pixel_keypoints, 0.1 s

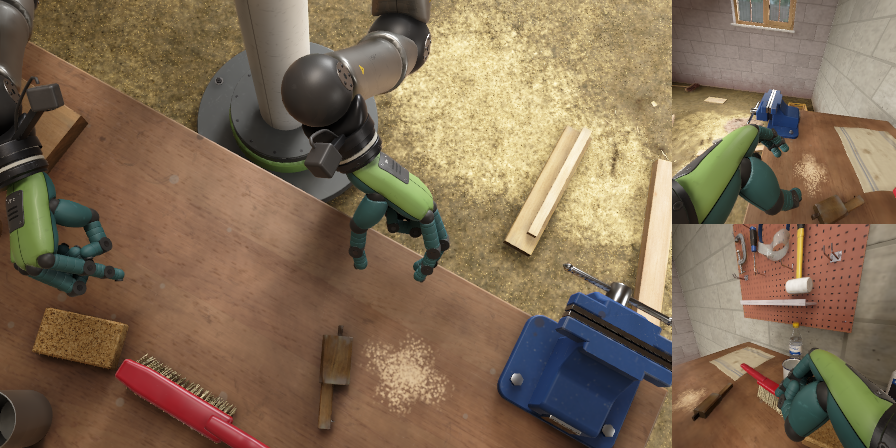R -253 55 706, 63 50 60, -14 82 -55, 0, tips 21 44 80, 18 48 125, 6 44 74, -10 40 66, -22 39 60. L 64 46 732, -10 83 55, -99 -13 2, 54, tips 15 -13 124, 23 -83 125, 6 -83 125, -10 -40 66, -21 -39 59. Camera 1766, 2 -26 -97

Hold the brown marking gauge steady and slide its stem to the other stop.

R200560515299615514294638515t501501500i499501500m500500500r500500500l500500500 L534476510492592518557602517t500503500i500499500m500499500r500500500l499500500
